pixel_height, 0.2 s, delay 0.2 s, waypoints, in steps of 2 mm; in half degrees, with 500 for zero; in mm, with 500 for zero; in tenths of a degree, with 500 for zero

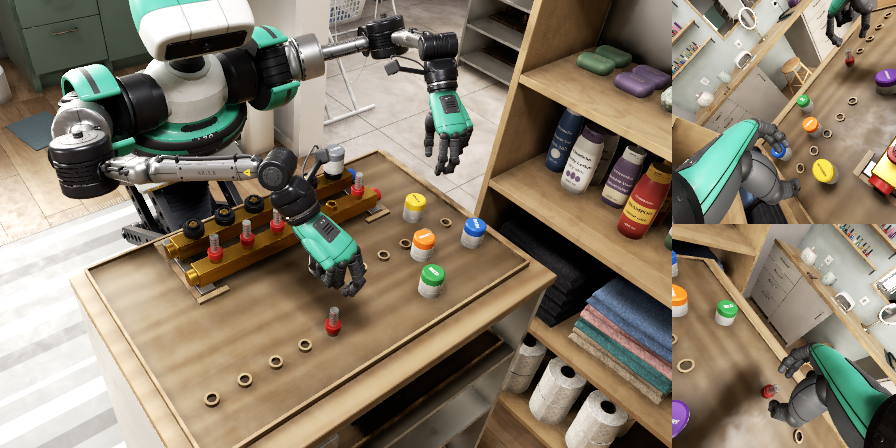R 42 729 687, 0 100 0, 86 1 -51, 42, tips 15 19 124, 23 75 125, 7 75 125, -10 40 66, -22 39 60. L 246 684 990, -1 100 0, -30 0 95, 47, tips 15 -16 124, 24 -78 125, 6 -78 125, -10 -40 66, -21 -39 59. Base. Camera 1707, 4 66 75, 100 -6 0

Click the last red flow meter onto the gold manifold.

R335295479499502499499t500500500i500499500m500500500r500500500l500500500 L434159511500500500501t500500500i500500500m500499500r500500500l500500500 B500500500
